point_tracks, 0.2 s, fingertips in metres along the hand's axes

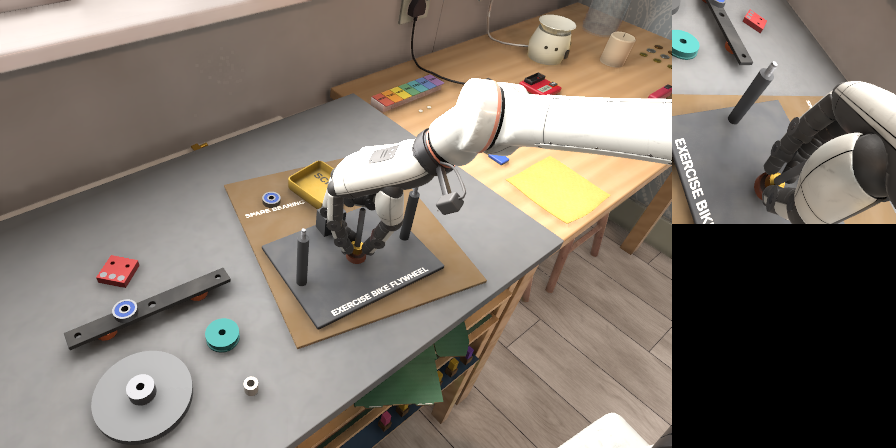R 34 27 811, -8 71 70, -94 -29 19, 11, tips 22 48 176, 34 78 178, 9 81 177, -14 58 86, -30 57 78. Base. Camera 641, 7 -71 -70
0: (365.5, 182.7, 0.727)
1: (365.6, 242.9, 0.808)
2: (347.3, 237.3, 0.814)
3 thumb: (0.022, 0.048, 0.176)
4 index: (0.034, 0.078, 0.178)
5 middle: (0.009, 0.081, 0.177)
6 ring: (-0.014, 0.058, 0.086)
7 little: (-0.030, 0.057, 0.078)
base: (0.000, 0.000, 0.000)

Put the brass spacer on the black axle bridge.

0: (368.1, 167.5, 0.707)
1: (364.6, 229.8, 0.790)
2: (352.4, 226.0, 0.794)
3 thumb: (0.023, 0.057, 0.174)
4 index: (0.033, 0.074, 0.177)
5 middle: (0.009, 0.078, 0.176)
6 ring: (-0.015, 0.059, 0.082)
7 little: (-0.030, 0.058, 0.076)
